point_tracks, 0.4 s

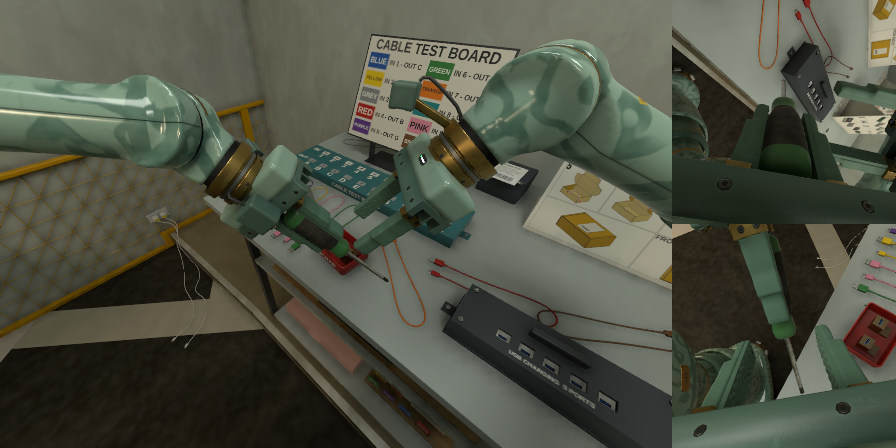R 38 2 331, -66 53 53, 5 -67 74, 56. L -15 16 346, 70 53 47, 71 -49 -51, 29. Base. Camera 466, 0 -74 -68
0: (446.6, 164.3, 0.267)
1: (365.4, 246.3, 0.302)
2: (363.5, 206.3, 0.359)
10: (247.2, 181.9, 0.289)
11: (336.4, 226.5, 0.334)
12: (311.8, 243.1, 0.358)
base: (0.000, 0.000, 0.000)

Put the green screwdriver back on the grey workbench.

0: (414.3, 188.8, 0.288)
1: (341.7, 261.3, 0.325)
2: (342.9, 222.8, 0.378)
10: (246.1, 181.8, 0.289)
11: (332.9, 228.0, 0.336)
12: (313.4, 241.3, 0.356)
